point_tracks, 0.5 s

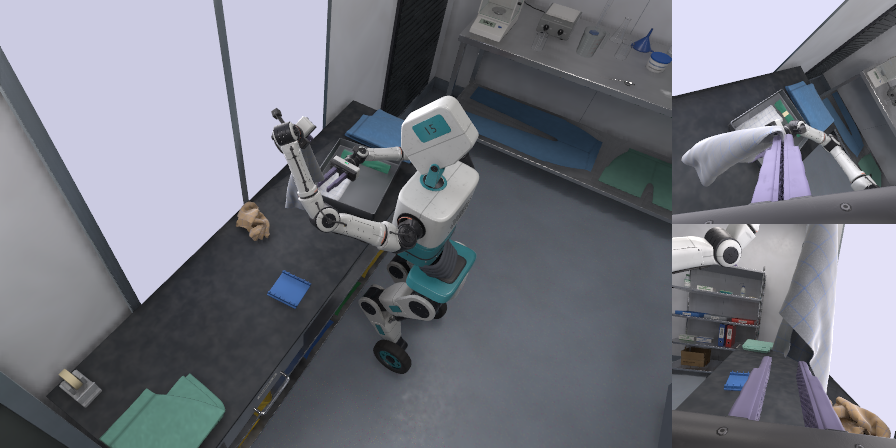R -47 -158 1952, -60 58 -55, -80 -50 34, 36. L -97 -302 1659, 21 -12 97, 69 -68 -24, 2. Base. Camera 1639, 6 -62 -78
0: (340.8, 170.0, 2.019)
1: (329.0, 188.1, 1.943)
2: (318.4, 181.8, 1.962)
10: (297.6, 135.4, 1.543)
11: (309.6, 135.2, 1.657)
12: (305.4, 139.6, 1.662)
base: (0.000, 0.000, 0.000)

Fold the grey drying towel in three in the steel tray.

0: (337.5, 172.7, 2.009)
1: (325.5, 190.6, 1.932)
2: (315.4, 184.7, 1.950)
10: (297.6, 135.5, 1.543)
11: (309.6, 135.1, 1.656)
12: (305.3, 139.7, 1.662)
